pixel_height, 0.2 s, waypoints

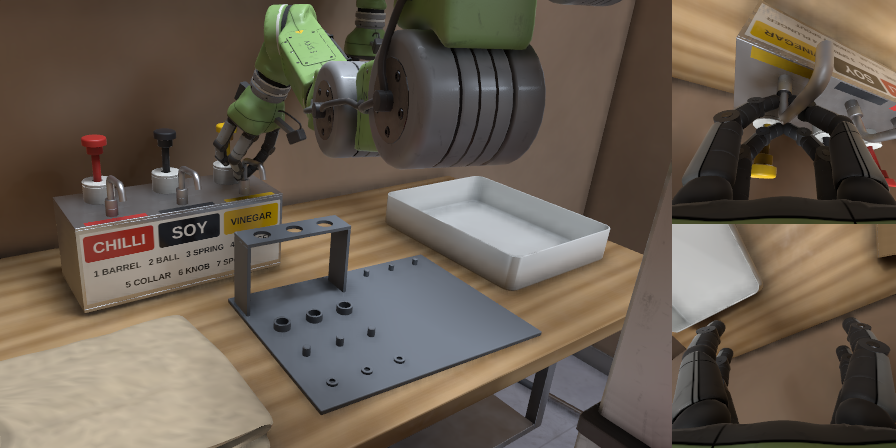R 73 244 1234, 0 100 0, -98 0 -22, 126, tips 18 -74 147, 18 74 147, -18 74 147, -18 -74 147. L -148 309 962, -36 89 27, -56 3 -83, 5, tips 19 10 146, 18 -11 146, -18 -6 146, -18 6 146. Base. Camera 501, 3 39 92, 100 -6 0

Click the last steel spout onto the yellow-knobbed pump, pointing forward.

R363102257 L236162195500500500502t500500500i500499500m500500500r500500500 B500500500
